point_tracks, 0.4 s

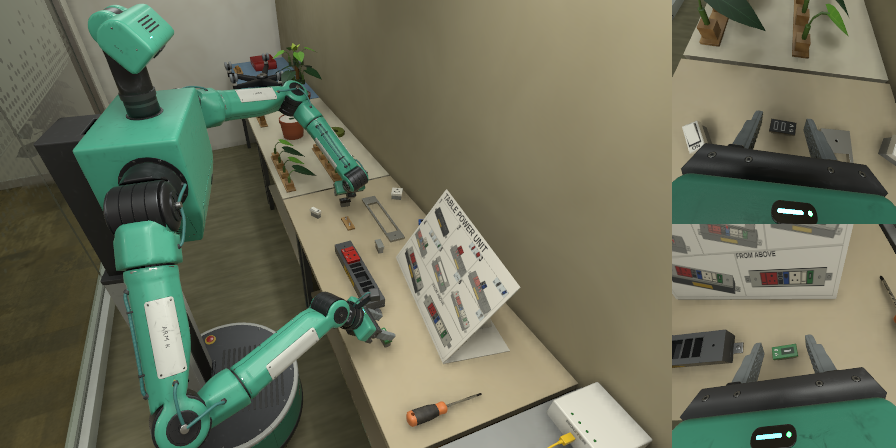R 128 274 1035, 68 36 64, 39 56 -73, 60. L 35 -130 1563, -16 13 98, 97 -18 19, 60. Base. Camera 942, -4 -78 -62
0: (353.5, 316.2, 0.958)
1: (375.7, 314.2, 1.064)
2: (390.0, 336.8, 1.006)
10: (349.5, 183.9, 1.446)
11: (353.0, 189.2, 1.570)
12: (334.1, 192.5, 1.555)
base: (0.000, 0.000, 0.000)

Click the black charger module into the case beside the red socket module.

10: (349.4, 189.2, 1.467)
11: (353.3, 193.9, 1.592)
12: (334.5, 197.3, 1.578)
